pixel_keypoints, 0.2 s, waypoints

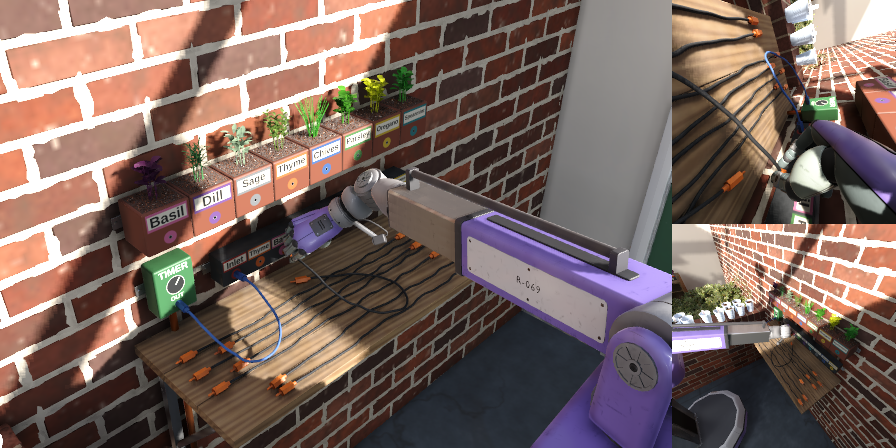R -80 68 1391, -40 42 81, -76 34 -55, 0, tips 16 41 123, 16 62 122, 6 37 87, -8 32 78, -18 32 70. Base. Camera 878, 0 -85 -53

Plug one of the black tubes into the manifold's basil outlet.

Rt500514494i500494499m500498497r500499497l501500499 B500500500
